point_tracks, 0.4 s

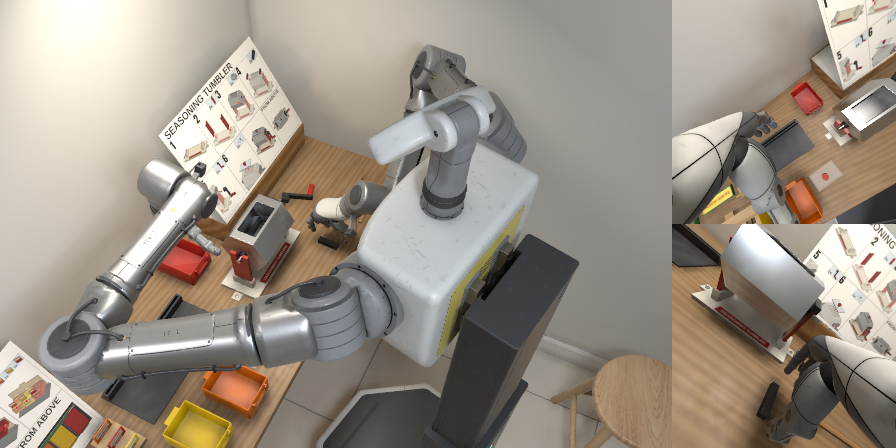R -21 27 1796, 3 57 82, -89 -36 28, 48, tips 11 7 134, 16 95 135, 7 47 80, -11 44 71. L -296 59 1414, 47 70 53, 77 -3 -64, 104, tips 6 35 118, 25 -136 118, 6 -136 118, -11 -137 114. Base. Camera 1499, 0 -60 -80
0: (325.2, 206.7, 1.697)
1: (338.4, 237.7, 1.786)
2: (315.7, 228.4, 1.805)
3: (0.011, 0.007, 0.134)
4: (0.016, 0.095, 0.135)
5: (0.007, 0.047, 0.080)
6: (-0.011, 0.044, 0.071)
10: (159.7, 210.6, 1.350)
11: (213.7, 250.9, 1.374)
12: (176.3, 251.4, 1.453)
13: (0.006, 0.035, 0.118)
14: (0.025, -0.136, 0.118)
15: (0.006, -0.136, 0.118)
16: (-0.011, -0.137, 0.114)
base: (0.000, 0.000, 0.000)

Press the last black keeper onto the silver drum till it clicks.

0: (325.4, 210.7, 1.711)
1: (338.7, 241.2, 1.800)
2: (316.1, 232.0, 1.819)
6: (-0.011, 0.043, 0.070)
10: (159.8, 210.6, 1.350)
11: (213.8, 250.9, 1.374)
12: (176.4, 251.4, 1.453)
13: (0.006, 0.035, 0.117)
14: (0.025, -0.136, 0.117)
